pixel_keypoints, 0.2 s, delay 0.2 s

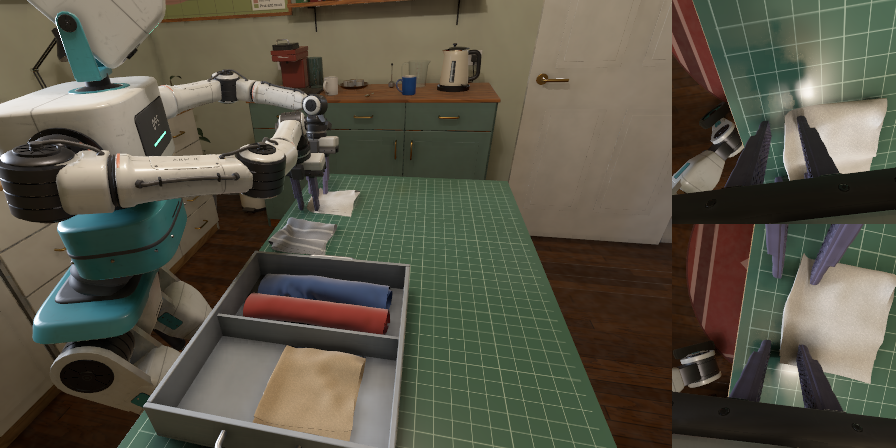R -80 -56 1091, 11 74 66, 98 4 -21, 36. L -56 -109 1181, 2 95 31, 97 5 -23, 36. Base. Camera 508, -5 -86 -50

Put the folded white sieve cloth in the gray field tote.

R466421500466471499481472500 L481391500490448501476448499 B500500500
